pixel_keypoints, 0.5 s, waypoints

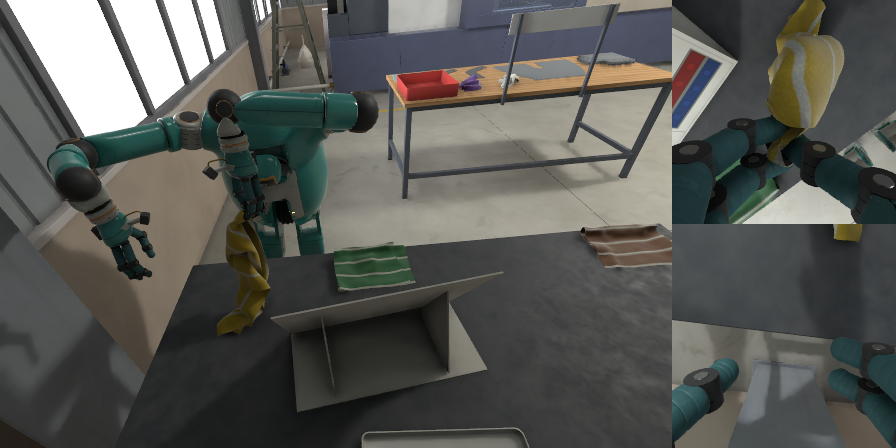R -470 96 817, 25 76 60, 21 56 -80, 59, tips 0 -39 145, 12 38 146, -12 37 146. L -201 -31 781, 11 89 44, -70 -24 67, 0, tips 0 7 144, 12 -7 146, -12 0 145. Base. Camera 720, -9 -79 -61

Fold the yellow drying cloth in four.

R273492496318527498306563490t500500500i500500500m500500500 L397385471405461469412462474t500475484i500521489m500519488
